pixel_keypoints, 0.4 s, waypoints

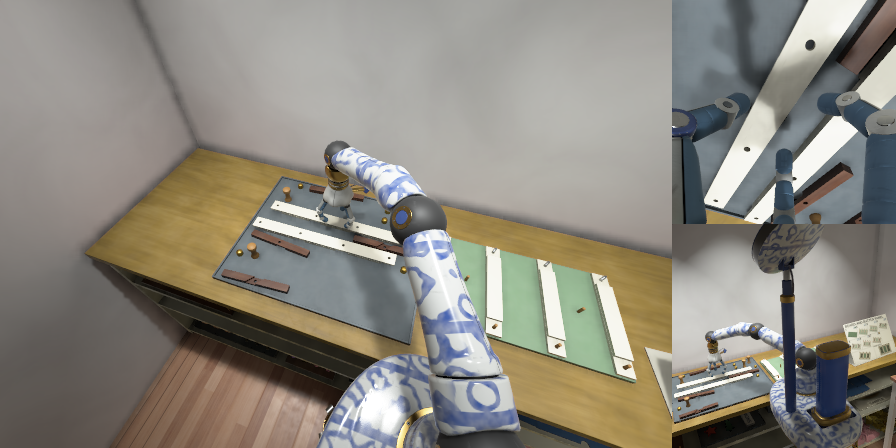R 8 -24 933, 0 62 79, -34 74 -58, 67, tips 0 -42 146, 36 21 147, -36 21 147. Base. Camera 773, 0 -63 -78

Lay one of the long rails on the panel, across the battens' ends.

R501461537505486529497510535t500499500i500500499m500500500 B500500500
